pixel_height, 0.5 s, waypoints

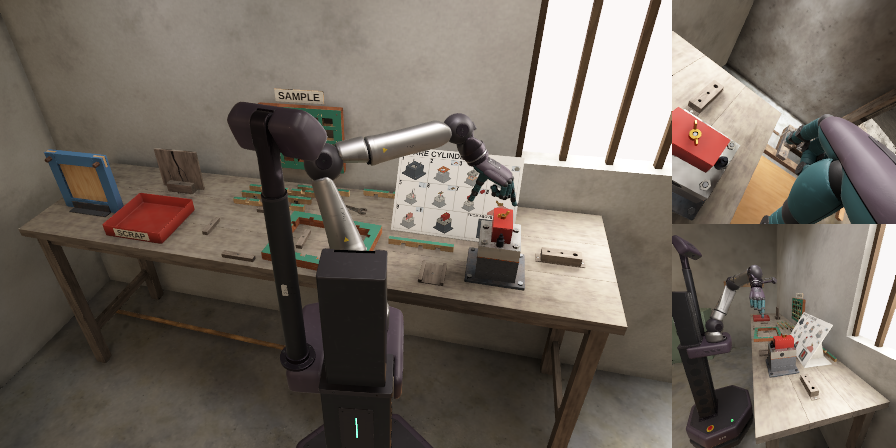R 392 734 1148, 0 100 0, 96 0 -29, 70, tips 15 -12 123, 16 102 125, 7 43 74, -10 40 66, -22 39 60. Base. Camera 1055, -3 57 82, 100 5 0

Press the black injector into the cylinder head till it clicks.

done
